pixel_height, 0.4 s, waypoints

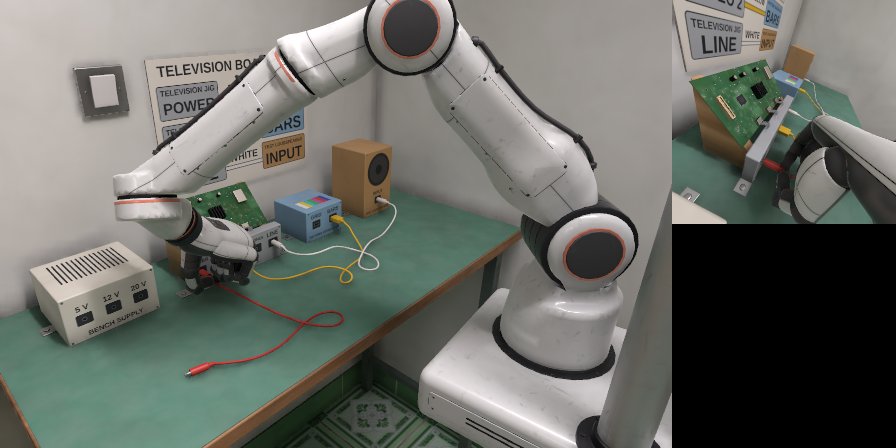R -233 481 776, -19 97 18, 70 0 72, 0, tips 24 54 154, 26 75 156, 9 61 93, -14 58 83, -30 58 75. Base. Camera 508, 0 41 91, 100 0 0

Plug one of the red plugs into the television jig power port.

R212284027t501508496i501493496m500502497r500502497l500502498 B500500500
